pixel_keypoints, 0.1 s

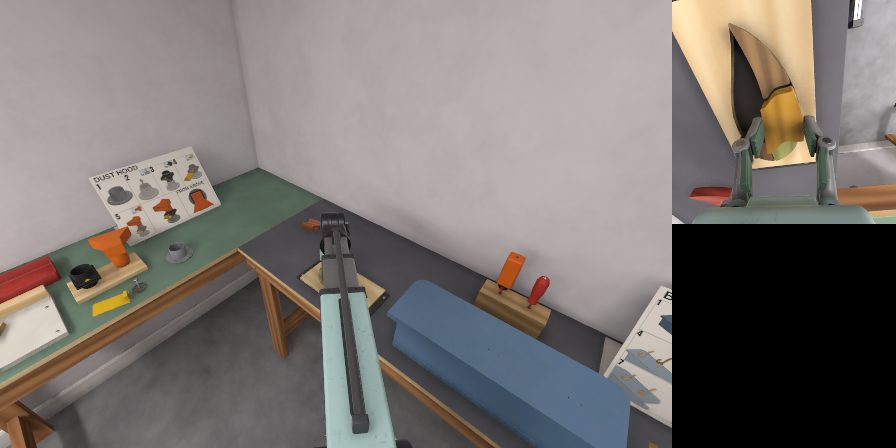R -9 183 1032, 0 80 59, -75 39 -53, 49. Base. Camera 822, 0 -80 -60

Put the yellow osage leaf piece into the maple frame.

R496539501503573497490585504 B500500500
